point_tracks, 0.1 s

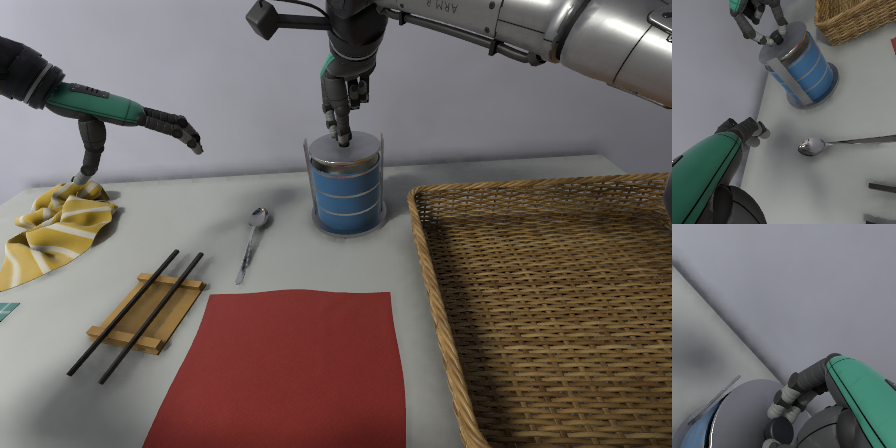R 8 -150 483, 9 76 64, -20 -62 76, 18, tips 15 29 124, 24 59 125, 6 64 125, -10 43 56, -22 42 51. L -297 -83 464, 8 76 64, -88 36 -31, 96, tips 15 36 106, 21 -130 107, 4 -130 108, -12 -130 105, -30 -123 86. Base. Head 20 26. Camera 369, -9 -76 -64
0: (332.5, 46.8, 0.405)
1: (342.4, 135.5, 0.469)
2: (337.4, 126.6, 0.497)
3: (0.015, 0.029, 0.124)
4: (0.024, 0.059, 0.125)
5: (0.006, 0.064, 0.125)
6: (-0.010, 0.043, 0.056)
7: (-0.022, 0.042, 0.051)
10: (99.8, 88.9, 0.387)
11: (103.4, 181.3, 0.446)
12: (183.7, 158.9, 0.482)
13: (0.015, 0.036, 0.106)
14: (0.021, -0.130, 0.107)
15: (0.004, -0.130, 0.108)
16: (-0.012, -0.130, 0.105)
17: (-0.030, -0.123, 0.086)
base: (0.000, 0.000, 0.000)
head: (0.349, 0.452)

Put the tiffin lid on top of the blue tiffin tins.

0: (332.6, 48.9, 0.406)
1: (341.5, 135.4, 0.475)
2: (338.4, 129.9, 0.493)
3: (0.017, 0.048, 0.118)
4: (0.022, 0.051, 0.122)
5: (0.006, 0.054, 0.121)
6: (-0.010, 0.042, 0.056)
10: (99.7, 89.2, 0.386)
11: (103.4, 181.5, 0.446)
12: (183.7, 159.1, 0.482)
13: (0.016, 0.036, 0.107)
16: (-0.012, -0.131, 0.105)
17: (-0.030, -0.125, 0.083)
head: (0.349, 0.454)
